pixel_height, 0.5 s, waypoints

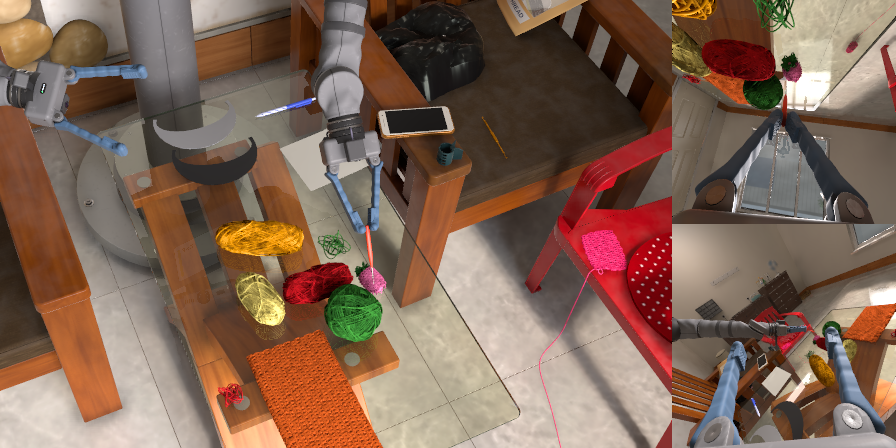R -295 1134 1090, 99 7 -15, -17 39 -90, 124. L 107 1330 1012, 23 62 -75, 95 0 30, 6. Camera 1465, 3 80 61, 100 -4 0

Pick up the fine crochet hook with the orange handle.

R129109331 L363230104495499498494
